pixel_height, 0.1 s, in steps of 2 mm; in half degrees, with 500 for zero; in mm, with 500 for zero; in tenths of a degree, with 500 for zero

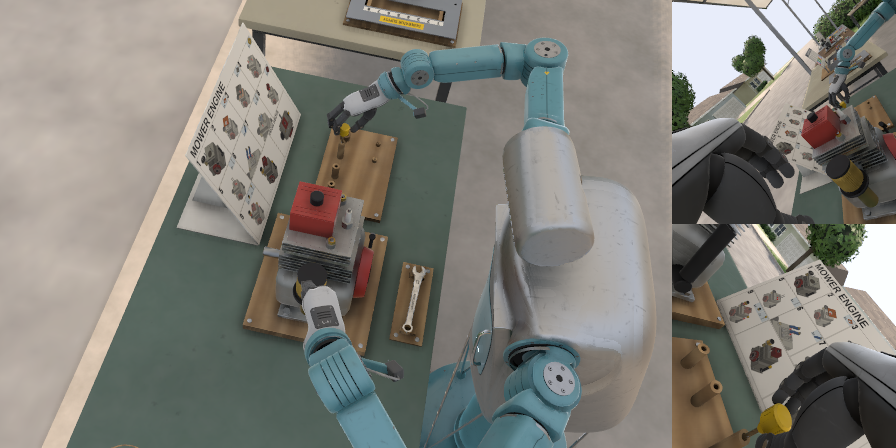R 137 1292 1214, -27 96 5, -91 -24 -34, 31, tips 15 24 125, 21 70 125, 4 70 126. L 62 1041 565, -8 94 33, 22 34 -91, 41, tips 15 -19 125, 21 -74 126, 4 -74 125. Base. Camera 2169, 7 81 58, 100 -9 0

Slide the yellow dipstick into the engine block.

R345127439500500500491t500505500i500495500m500494500 L316319564500500500499t500500500i500499500m500500500
